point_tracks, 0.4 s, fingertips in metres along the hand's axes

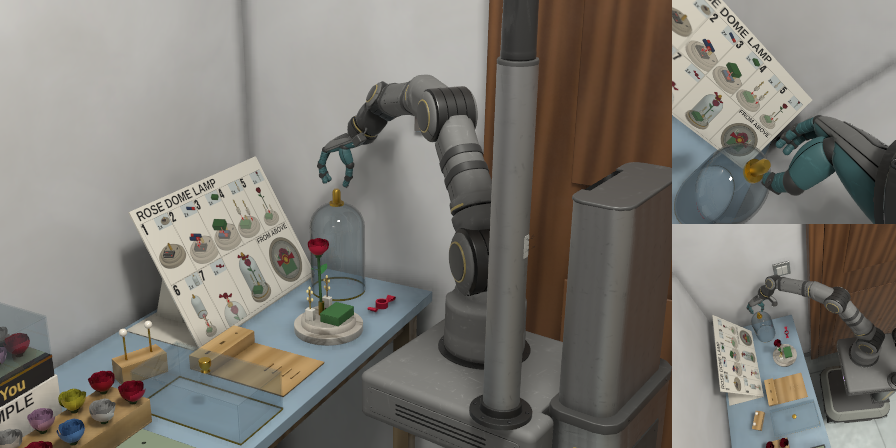R 1 -94 1995, -3 92 38, -81 -24 53, 36, tips 13 15 104, 20 63 106, 5 64 105. Base. Camera 867, -2 -94 -35
0: (336.8, 124.4, 1.949)
1: (346.0, 181.8, 1.980)
2: (324.7, 176.0, 2.009)
3 thumb: (0.013, 0.015, 0.104)
4 index: (0.020, 0.063, 0.106)
5 middle: (0.005, 0.064, 0.105)
base: (0.000, 0.000, 0.000)

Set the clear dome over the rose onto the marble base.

0: (336.9, 137.6, 1.953)
1: (344.1, 194.0, 1.988)
2: (326.6, 189.1, 2.011)
3 thumb: (0.013, 0.021, 0.104)
4 index: (0.020, 0.059, 0.105)
5 middle: (0.005, 0.062, 0.105)
